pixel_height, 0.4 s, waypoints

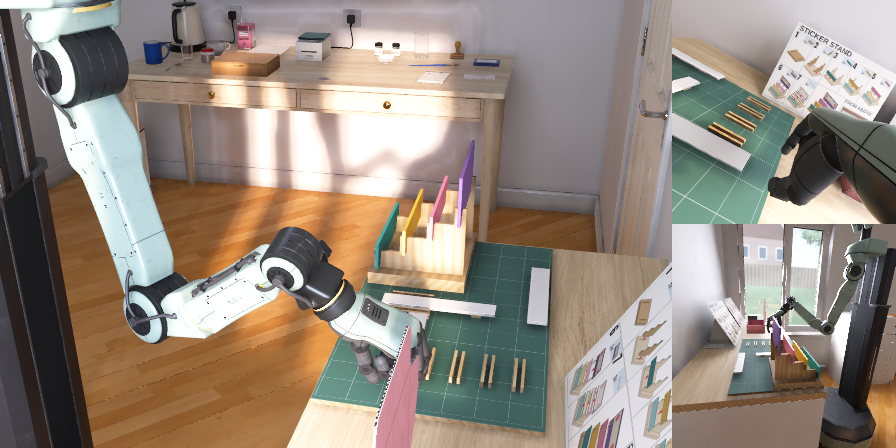R 76 724 1019, 10 98 18, 97 -5 -25, 26, tips 19 25 148, 20 88 150, 8 52 89, -13 48 79. Base. Camera 793, -1 42 91, 100 2 0

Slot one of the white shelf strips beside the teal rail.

R399353069500500500499t501501500i500500500m500499500r500500499 B500500500
